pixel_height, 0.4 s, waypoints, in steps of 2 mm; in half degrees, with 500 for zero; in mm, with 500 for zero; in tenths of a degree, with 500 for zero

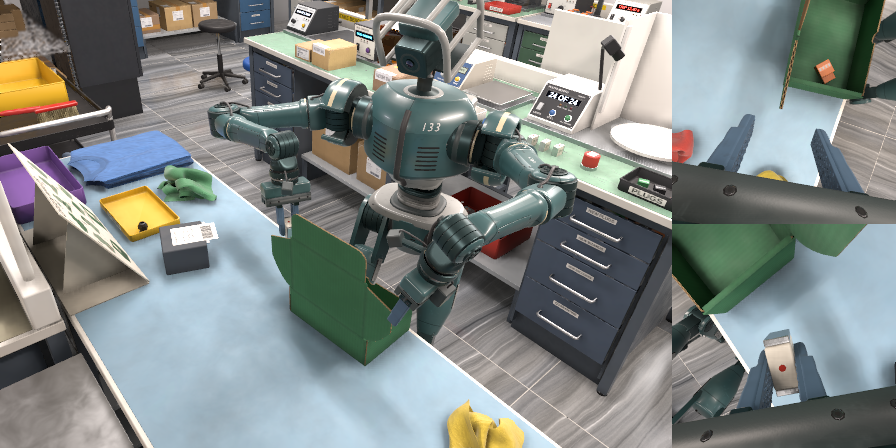R -88 729 1054, 7 98 -19, -93 -1 -38, 22. L 154 657 704, -25 94 24, 69 0 72, 60. Base. Camera 1726, 2 56 83, 100 -4 0

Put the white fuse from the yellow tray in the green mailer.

R332254499500480500496 L406308534 B500500500
